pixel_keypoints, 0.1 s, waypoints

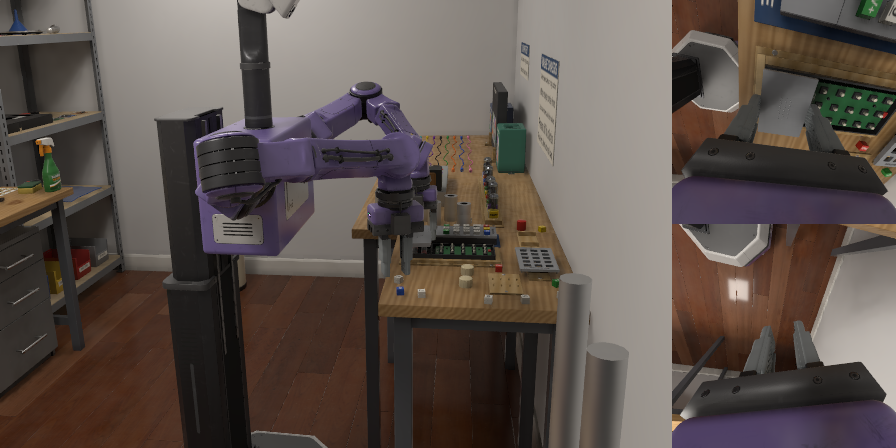R 112 82 1277, 3 96 29, 98 -8 17, 28. L 212 27 1734, 8 95 30, 98 -2 -19, 60. Base. Camera 589, -3 -96 -29

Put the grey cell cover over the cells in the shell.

R558472499545565499572562499 L578453500595519501568522501 B500500501
